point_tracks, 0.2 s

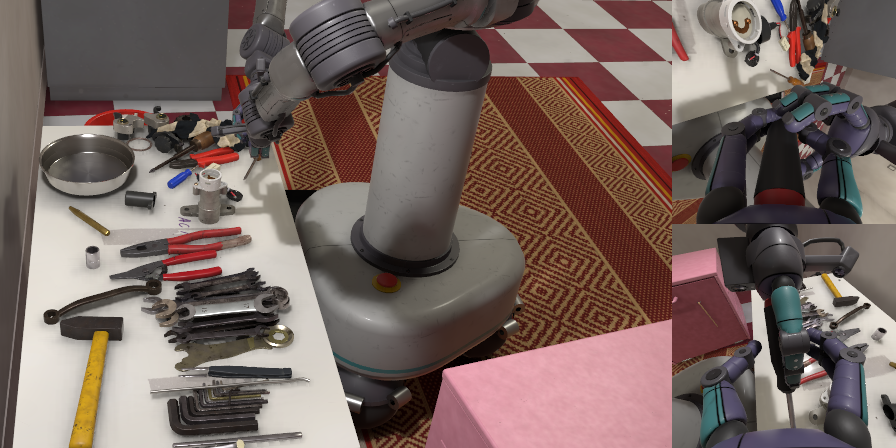R -113 -131 1317, -1 84 -54, -99 -7 -10, 36, tips 0 -24 95, 8 22 97, -8 22 97. L -118 -127 1335, -16 12 98, -9 -99 11, 8, tips 0 10 95, 8 -6 94, -8 -12 96. Camera 838, 11 -81 -58
0: (262.5, 72.2, 1.381)
1: (277.2, 135.3, 1.320)
2: (239.3, 132.3, 1.314)
3: (0.000, -0.024, 0.095)
4: (0.008, 0.022, 0.097)
5: (-0.008, 0.022, 0.097)
10: (262.2, 118.3, 1.217)
11: (254.8, 128.2, 1.336)
12: (256.3, 146.6, 1.333)
13: (0.000, 0.010, 0.095)
14: (0.008, -0.006, 0.094)
15: (-0.008, -0.012, 0.096)

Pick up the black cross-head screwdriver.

0: (262.5, 72.2, 1.382)
1: (279.0, 135.5, 1.320)
2: (237.5, 132.2, 1.314)
3: (0.000, -0.026, 0.096)
4: (0.008, 0.025, 0.097)
5: (-0.008, 0.025, 0.096)
10: (262.1, 118.2, 1.217)
11: (255.0, 130.7, 1.335)
12: (256.1, 143.9, 1.333)
13: (0.000, -0.008, 0.085)
14: (0.008, 0.001, 0.091)
15: (-0.008, 0.006, 0.087)
